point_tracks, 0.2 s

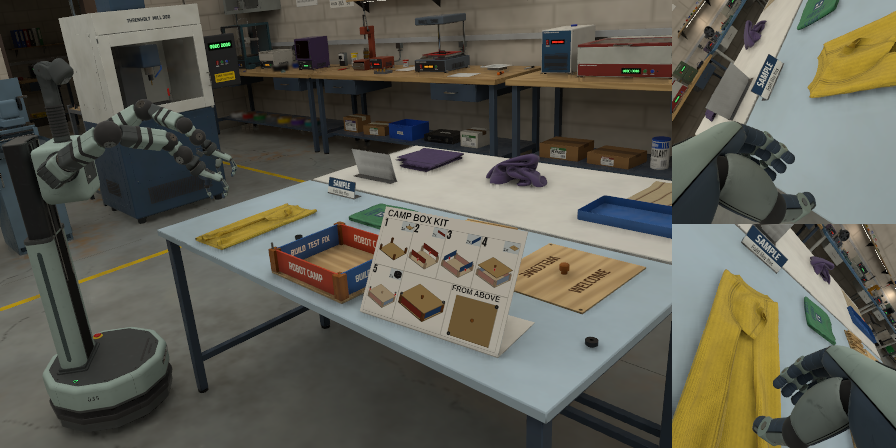R -457 -110 2341, 10 93 34, 98 -16 13, 32, tips 13 17 105, 17 61 106, 4 62 105, -10 62 103. L -474 -215 2643, 10 94 33, -98 15 -13, 32, tips 13 -17 104, 18 -62 105, 3 -62 105, -11 -62 102. Base. Camera 1613, -10 -93 -34
0: (211.2, 164.3, 2.301)
1: (209.8, 195.4, 2.338)
2: (223.3, 193.4, 2.345)
3: (0.013, 0.017, 0.105)
4: (0.017, 0.061, 0.106)
5: (0.004, 0.062, 0.105)
6: (-0.010, 0.062, 0.103)
10: (221.5, 146.7, 2.603)
11: (220.0, 174.5, 2.640)
12: (232.1, 172.8, 2.647)
13: (0.013, -0.017, 0.104)
14: (0.018, -0.062, 0.105)
15: (0.003, -0.062, 0.105)
16: (-0.011, -0.062, 0.102)
base: (0.000, 0.000, 0.000)

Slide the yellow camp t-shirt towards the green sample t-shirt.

0: (211.2, 164.7, 2.297)
1: (209.8, 195.8, 2.335)
2: (223.3, 193.8, 2.342)
3: (0.012, 0.017, 0.105)
5: (0.003, 0.062, 0.106)
10: (221.5, 146.8, 2.600)
11: (220.0, 174.6, 2.637)
12: (232.0, 172.9, 2.644)
15: (0.004, -0.062, 0.105)
base: (0.001, -0.025, 0.024)
